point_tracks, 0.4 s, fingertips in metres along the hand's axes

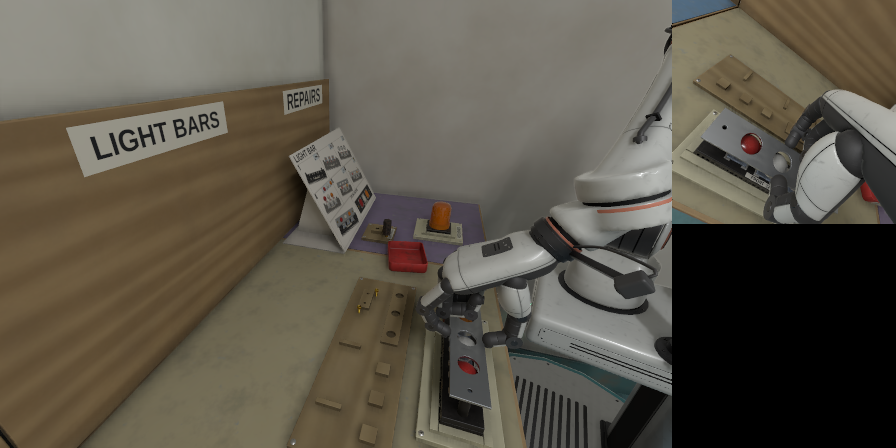R 208 186 511, 0 90 44, -95 -14 28, 27, tips 23 33 156, 23 100 158, 9 63 96, -14 59 86, -30 57 77. Base. Camera 471, 0 -89 -45
0: (479.2, 277.4, 0.458)
1: (479.8, 342.2, 0.505)
2: (448.9, 335.1, 0.518)
3 thumb: (0.023, 0.033, 0.156)
4 index: (0.023, 0.100, 0.158)
5 middle: (0.009, 0.063, 0.096)
6 ring: (-0.014, 0.059, 0.086)
7 little: (-0.030, 0.057, 0.077)
base: (0.000, 0.000, 0.000)

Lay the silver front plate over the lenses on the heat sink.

0: (474.3, 276.4, 0.463)
1: (478.2, 342.2, 0.505)
2: (449.4, 336.5, 0.518)
3 thumb: (0.023, 0.036, 0.156)
4 index: (0.023, 0.098, 0.157)
5 middle: (0.009, 0.063, 0.097)
6 ring: (-0.014, 0.058, 0.086)
7 little: (-0.030, 0.058, 0.077)
